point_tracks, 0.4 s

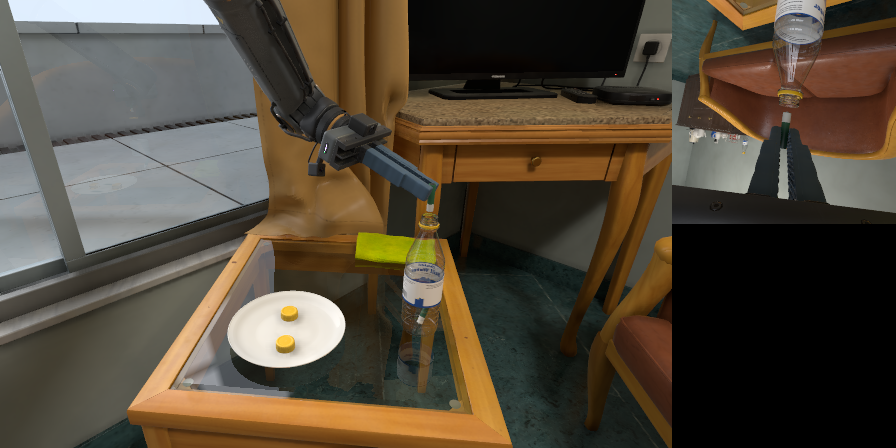R 136 -53 609, 73 57 -38, 63 -34 70, 9. Camera 964, -1 -91 -42
0: (364.7, 148.5, 0.655)
1: (419.9, 190.6, 0.599)
2: (428.9, 185.3, 0.619)

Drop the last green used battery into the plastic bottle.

0: (365.2, 159.8, 0.663)
1: (421.2, 201.5, 0.611)
2: (427.4, 197.6, 0.625)
